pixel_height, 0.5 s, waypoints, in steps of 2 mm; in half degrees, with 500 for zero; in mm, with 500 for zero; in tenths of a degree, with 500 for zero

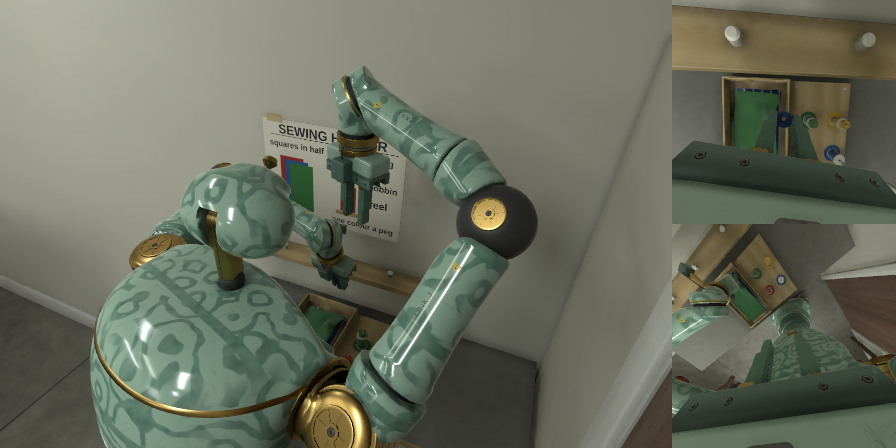R 38 395 665, 0 100 0, 63 0 -77, 30. L 14 758 900, 19 94 28, 81 1 -59, 20. Base. Camera 1749, 0 53 85, 100 -1 0

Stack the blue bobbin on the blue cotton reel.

R355212677 L375349462500528499496 B500500500
